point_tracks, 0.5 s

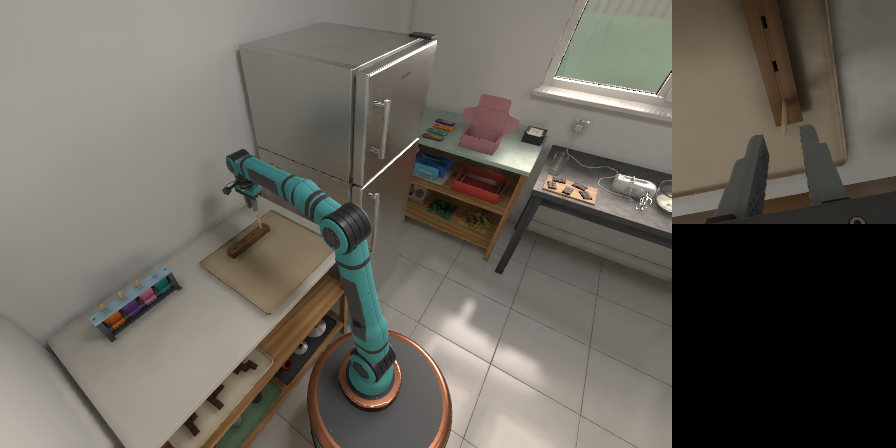R -358 -74 1364, 3 71 70, -81 -39 43, 26. Base. Camera 1835, 0 -74 -67
0: (245.3, 183.3, 1.281)
1: (255.3, 207.7, 1.354)
2: (247.9, 203.7, 1.374)
base: (0.000, 0.000, 0.000)

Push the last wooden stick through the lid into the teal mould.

0: (248.1, 184.2, 1.294)
1: (258.2, 208.1, 1.368)
2: (250.8, 204.3, 1.389)
